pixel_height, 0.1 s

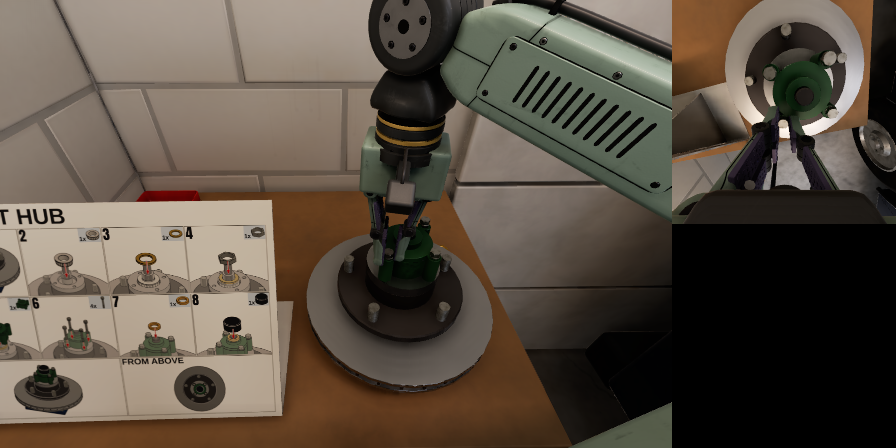R 70 282 290, 0 100 0, 98 0 -22, 12. Base. Camera 489, 0 65 76, 100 0 0

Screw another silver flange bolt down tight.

R389245207499506500495 B500500500
